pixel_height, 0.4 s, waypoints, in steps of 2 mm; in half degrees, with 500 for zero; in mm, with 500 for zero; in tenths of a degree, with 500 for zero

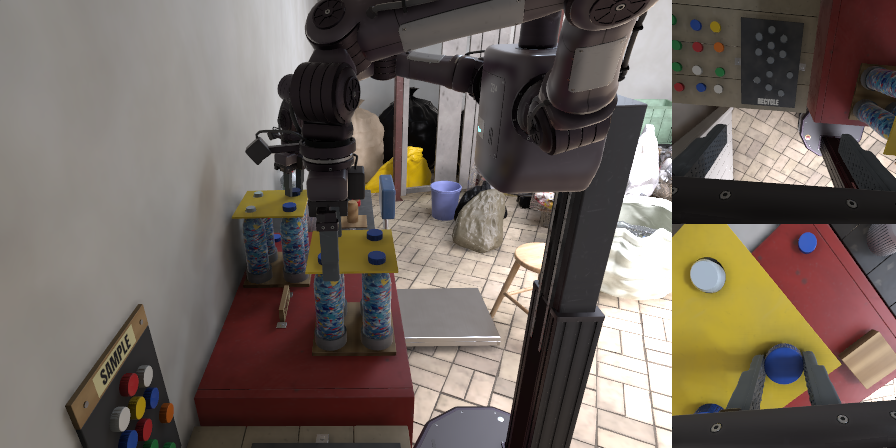R -140 462 1207, -8 100 6, 61 0 80, 36. L -16 294 537, 0 100 0, 3 0 100, 110. Base. Camera 1602, -2 43 90, 100 4 0

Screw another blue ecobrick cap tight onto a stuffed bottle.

R293188571500499500511 L333247654500500500500 B500500500
